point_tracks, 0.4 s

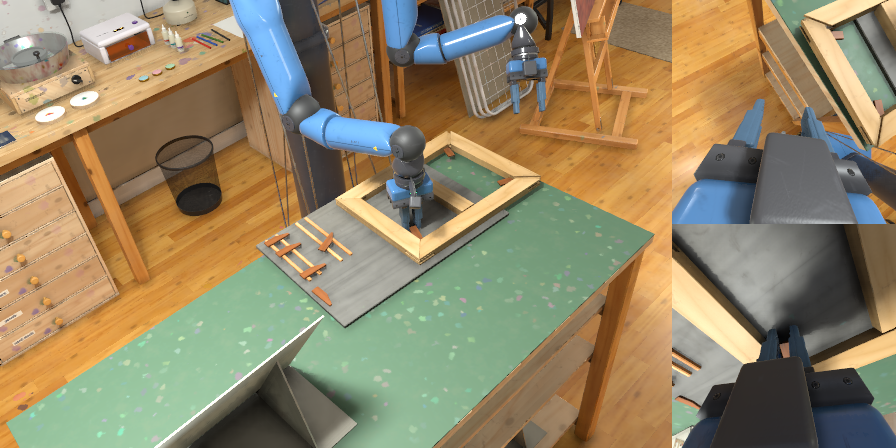R 175 -4 1509, 11 75 66, 96 -24 11, 18. L 505 -304 1692, 9 99 5, -99 9 7, 55. Base. Camera 1028, -11 -75 -65
0: (408.4, 180.9, 1.430)
1: (402.6, 223.4, 1.507)
2: (417.8, 219.5, 1.511)
10: (524.8, 60.7, 1.686)
11: (513.7, 108.4, 1.694)
12: (542.7, 105.5, 1.689)
base: (0.000, 0.000, 0.000)

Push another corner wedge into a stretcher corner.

0: (411.6, 183.8, 1.423)
1: (405.9, 226.6, 1.499)
2: (420.8, 222.8, 1.503)
